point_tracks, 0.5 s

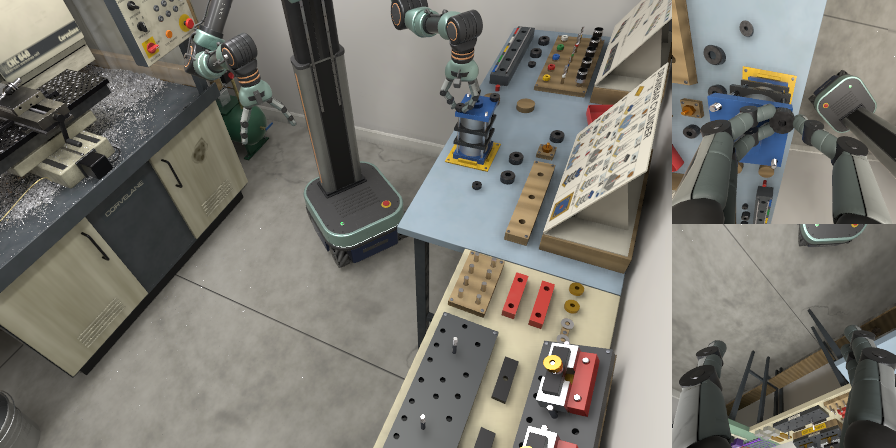R -196 -273 1323, 22 72 66, 89 -42 16, 126, tips 0 -75 146, 12 74 147, -12 74 147. L 363 -350 1346, 15 66 74, -91 -19 36, 18, tips 0 18 145, 12 -17 146, -12 -17 146. Base. Camera 1866, -15 -66 -74
0: (253.2, 90.6, 1.243)
1: (243.8, 138.1, 1.311)
2: (290.2, 118.6, 1.334)
3: (0.000, -0.075, 0.146)
4: (0.012, 0.074, 0.147)
5: (-0.012, 0.074, 0.147)
10: (460.9, 66.7, 1.258)
11: (452.2, 103.2, 1.353)
12: (465.2, 104.5, 1.339)
13: (0.000, 0.018, 0.145)
14: (0.012, -0.017, 0.146)
15: (-0.012, -0.017, 0.146)
base: (0.000, 0.000, 0.000)

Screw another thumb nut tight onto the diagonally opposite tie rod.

0: (253.2, 90.7, 1.243)
1: (243.7, 138.3, 1.311)
2: (290.2, 118.8, 1.334)
10: (461.2, 66.5, 1.258)
11: (458.2, 101.4, 1.354)
12: (460.0, 105.8, 1.339)
13: (0.000, 0.002, 0.139)
14: (0.012, -0.004, 0.141)
15: (-0.012, -0.005, 0.142)
